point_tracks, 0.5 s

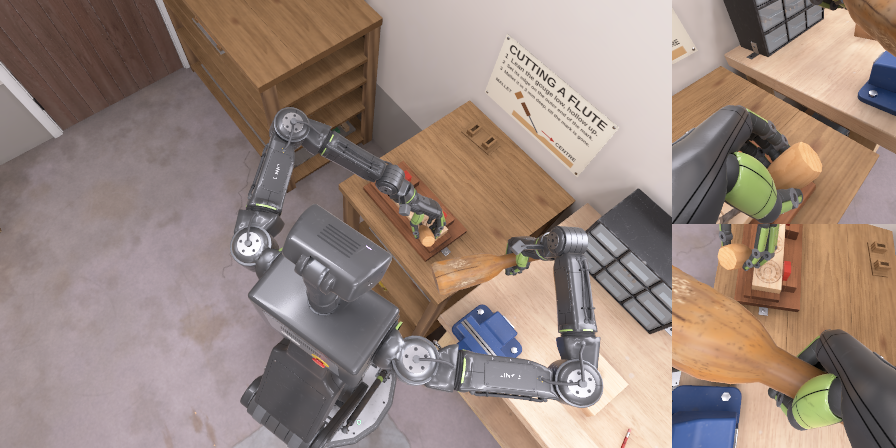R 452 122 1260, -9 77 64, -19 -64 74, 0, tips 14 46 120, 21 45 124, 4 44 123, -12 47 122, -27 47 108. L 262 30 1399, 7 77 64, -99 11 -2, 32, tips 11 -20 124, 20 -67 126, 5 -67 125, -12 -65 120, -27 -62 109. Base. Camera 2278, -2 -42 -91
0: (525.3, 235.2, 1.184)
1: (511.3, 272.7, 1.253)
2: (507.8, 267.2, 1.268)
3: (0.014, 0.046, 0.120)
4: (0.021, 0.045, 0.124)
5: (0.004, 0.044, 0.123)
6: (-0.012, 0.047, 0.122)
7: (-0.027, 0.047, 0.108)
10: (428.3, 200.3, 1.323)
11: (417.3, 234.5, 1.399)
12: (435.2, 232.4, 1.400)
13: (0.011, -0.020, 0.124)
14: (0.020, -0.067, 0.126)
15: (0.005, -0.067, 0.125)
16: (-0.012, -0.065, 0.120)
17: (-0.027, -0.062, 0.109)
base: (0.000, 0.000, 0.000)

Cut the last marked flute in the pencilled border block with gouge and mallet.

0: (526.1, 234.9, 1.182)
1: (511.3, 272.5, 1.251)
2: (507.7, 266.9, 1.266)
3: (0.026, 0.080, 0.099)
4: (0.016, 0.011, 0.098)
5: (0.005, 0.034, 0.117)
7: (-0.027, 0.046, 0.109)
10: (426.7, 201.5, 1.326)
11: (418.5, 235.3, 1.402)
12: (431.2, 234.0, 1.402)
13: (0.016, -0.060, 0.110)
14: (0.020, -0.044, 0.117)
15: (0.004, -0.057, 0.122)
16: (-0.011, -0.061, 0.119)
17: (-0.027, -0.063, 0.109)
